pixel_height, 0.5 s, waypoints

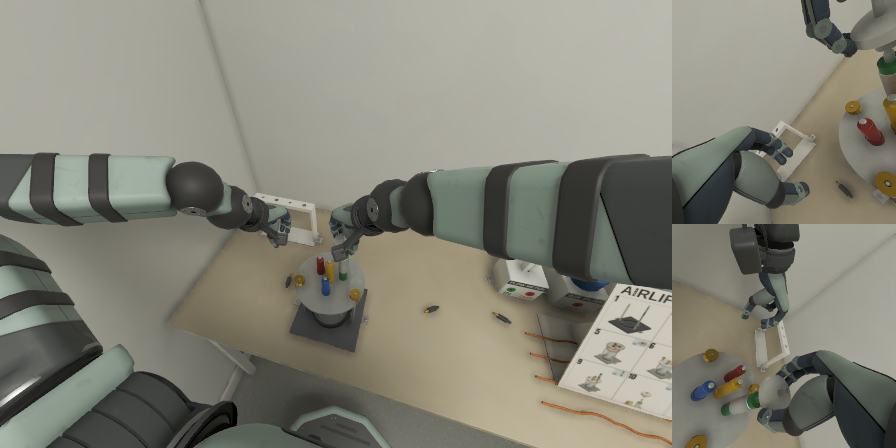R 19 392 316, 0 100 2, -49 -1 87, 38, tips 13 13 104, 20 64 105, 5 63 105, -9 36 47. L -132 438 369, -1 100 0, -29 0 -96, 34, tips 13 -16 105, 20 -62 105, 5 -63 105, -8 -34 55. Base. Camera 717, 0 73 68, 100 0 0

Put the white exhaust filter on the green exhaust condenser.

R344244312500500499485t501515497i499492498m500493498r500500500 L279235279500500500501t500501500i500500500m500500500r500500500 B500500500
